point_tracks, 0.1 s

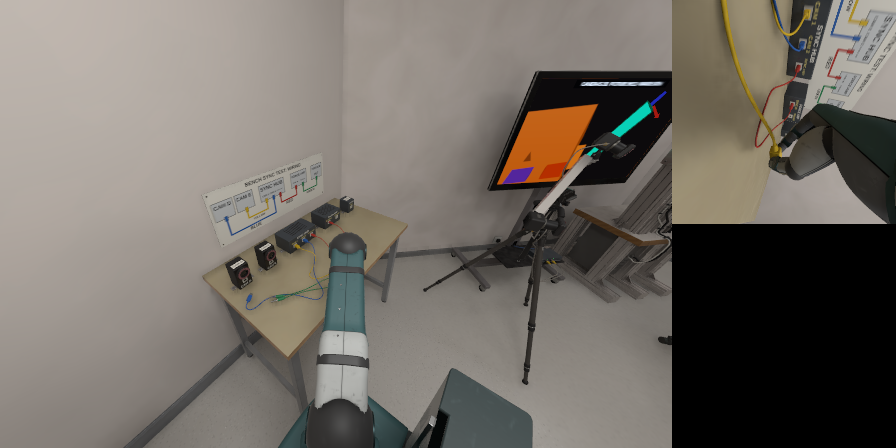R 86 141 1161, 58 12 80, -67 -49 56, 3, tips 15 33 124, 16 58 125, 6 44 68. Base. Head -53 34. Camera 826, 0 -83 -56
0: (338.3, 249.6, 1.065)
1: (353.1, 251.5, 1.155)
2: (350.0, 249.1, 1.168)
3: (0.015, 0.033, 0.124)
4: (0.016, 0.058, 0.125)
5: (0.006, 0.044, 0.068)
base: (0.000, 0.000, 0.000)
head: (-0.931, 0.591)

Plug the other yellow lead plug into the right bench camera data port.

0: (328.3, 251.9, 1.040)
1: (344.5, 250.2, 1.131)
2: (341.3, 248.9, 1.142)
3: (0.015, 0.039, 0.123)
4: (0.017, 0.053, 0.124)
5: (0.006, 0.044, 0.067)
